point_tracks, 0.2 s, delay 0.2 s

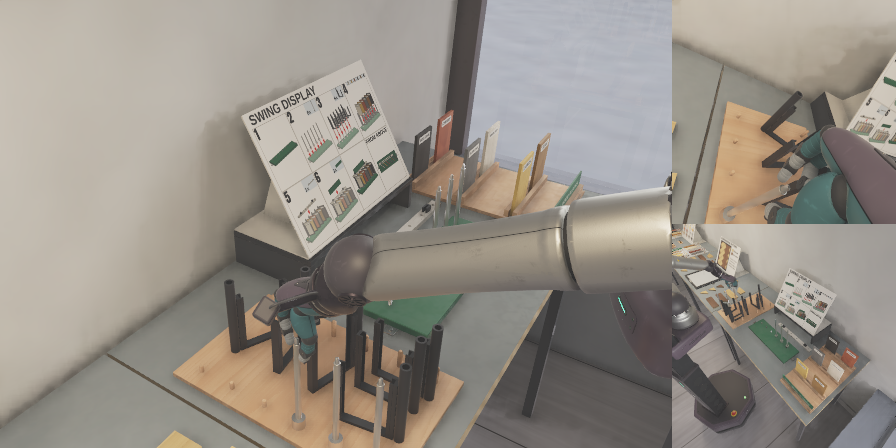R -55 171 874, -3 83 56, -53 -49 70, 13, tips 15 27 124, 15 66 125, 6 44 74, -10 40 66, -21 39 60. Base. Camera 773, 1 -85 -53
0: (295.8, 277.7, 0.807)
1: (301.7, 351.7, 0.862)
2: (290.4, 337.1, 0.885)
3: (0.015, 0.027, 0.124)
4: (0.015, 0.066, 0.125)
5: (0.006, 0.044, 0.074)
6: (-0.010, 0.040, 0.066)
7: (-0.021, 0.039, 0.060)
base: (0.000, 0.000, 0.000)

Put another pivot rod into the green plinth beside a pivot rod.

0: (295.5, 278.4, 0.808)
1: (299.9, 350.3, 0.866)
2: (291.6, 339.5, 0.883)
3: (0.015, 0.033, 0.124)
4: (0.015, 0.061, 0.125)
5: (0.006, 0.044, 0.075)
